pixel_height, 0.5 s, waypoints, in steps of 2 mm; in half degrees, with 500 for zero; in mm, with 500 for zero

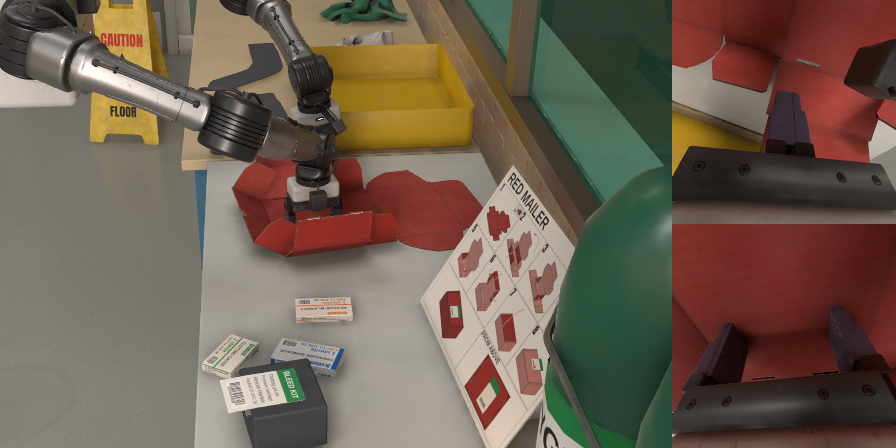R -38 1012 1751, 0 100 0, 96 0 29, 81. L -24 926 1917, 13 99 4, -94 14 -30, 0. Camera 1827, 0 50 87, 100 -1 0

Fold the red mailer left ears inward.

R311228402500499500501 L361156435505500483501
